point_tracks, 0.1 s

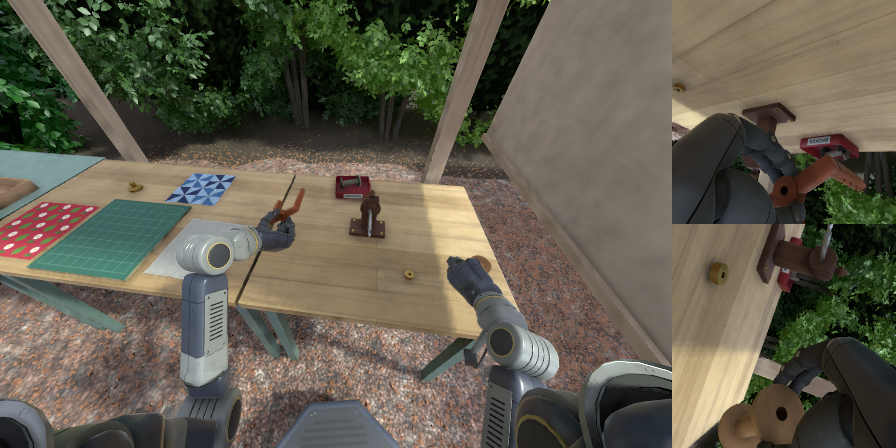R 348 125 569, 67 -12 73, -66 -54 52, 47, tips 15 15 124, 24 77 125, 6 78 125, -10 42 56, -22 42 51. L -146 -17 596, 13 -71 70, -54 -64 -55, 19, tips 14 -29 124, 23 -62 125, 7 -64 125, -10 -43 56, -22 -42 51. Base. Camera 637, 0 -70 -71
0: (459.2, 287.9, 0.482)
1: (485.1, 281.1, 0.552)
2: (459.1, 263.9, 0.587)
3: (0.015, 0.015, 0.124)
4: (0.024, 0.077, 0.125)
5: (0.006, 0.078, 0.125)
6: (-0.010, 0.042, 0.056)
7: (-0.022, 0.042, 0.051)
10: (264.4, 252.6, 0.513)
11: (275.3, 211.7, 0.586)
12: (285.2, 221.4, 0.607)
13: (0.014, -0.029, 0.124)
14: (0.023, -0.062, 0.125)
15: (0.007, -0.064, 0.125)
16: (-0.010, -0.043, 0.056)
17: (-0.022, -0.042, 0.051)
base: (0.000, 0.000, 0.000)

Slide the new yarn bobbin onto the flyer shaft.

0: (443.6, 292.7, 0.486)
1: (467.9, 276.9, 0.560)
2: (446.9, 265.9, 0.588)
3: (0.017, 0.040, 0.119)
4: (0.023, 0.064, 0.123)
5: (0.006, 0.067, 0.122)
7: (-0.021, 0.042, 0.051)
10: (264.4, 252.5, 0.513)
11: (277.3, 213.6, 0.590)
12: (283.3, 219.5, 0.603)
13: (0.015, -0.043, 0.120)
14: (0.022, -0.056, 0.123)
15: (0.006, -0.056, 0.122)
16: (-0.011, -0.044, 0.055)
17: (-0.021, -0.041, 0.052)
